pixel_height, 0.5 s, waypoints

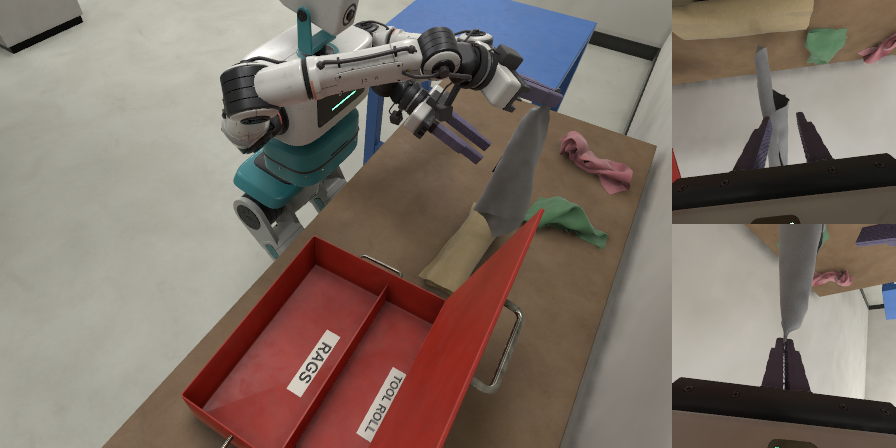R 386 473 700, 88 42 19, -21 0 98, 3. L 319 657 771, 79 38 -49, 52 0 85, 41. Base. Camera 904, 0 76 65, 100 -1 0

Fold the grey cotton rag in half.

R548093431500499500498 L477145245505502507500 B500500500
